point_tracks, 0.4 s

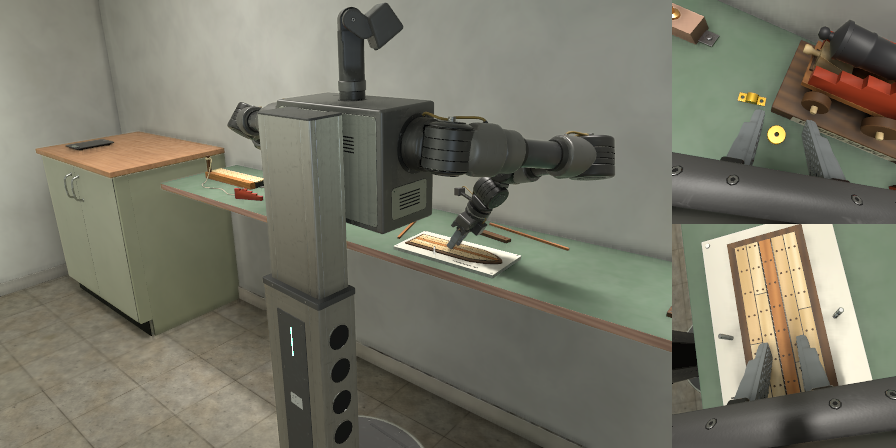R 355 56 1618, -34 70 63, 69 -27 68, 28. L -159 -177 2271, 40 48 78, 84 15 -52, 42. Base. Camera 651, -4 -94 -34
0: (473.8, 213.1, 1.543)
1: (449.4, 244.1, 1.602)
2: (458.0, 239.4, 1.635)
10: (283.7, 164.8, 2.177)
11: (303.2, 181.7, 2.255)
12: (291.3, 180.2, 2.287)
base: (0.000, 0.000, 0.000)

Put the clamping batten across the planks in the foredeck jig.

0: (479.8, 193.6, 1.547)
1: (454.8, 226.4, 1.601)
2: (466.2, 220.9, 1.642)
10: (283.7, 164.8, 2.177)
11: (303.1, 181.7, 2.255)
12: (291.2, 180.1, 2.287)
